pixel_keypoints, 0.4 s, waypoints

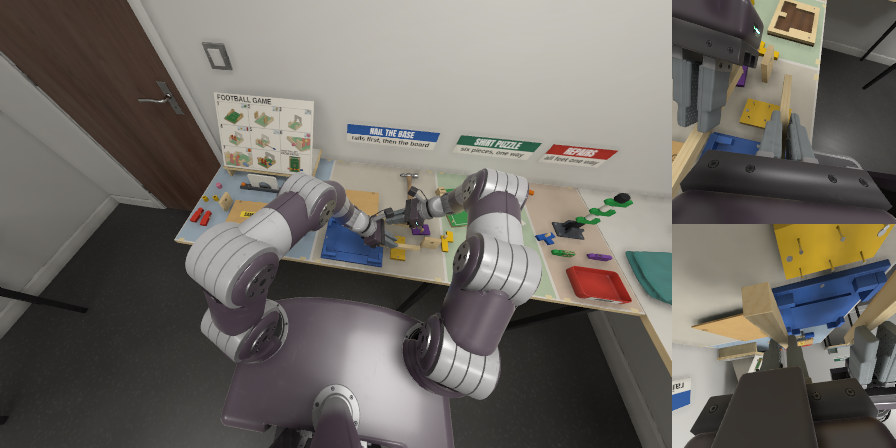R 204 -19 849, -73 21 65, -24 82 -53, 13. L 198 64 788, 74 41 53, -9 84 -53, 13. Base. Camera 803, 0 -54 -84

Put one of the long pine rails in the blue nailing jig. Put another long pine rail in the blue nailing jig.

R557478527530489517529495525 L503508522527535519528527511 B500500500
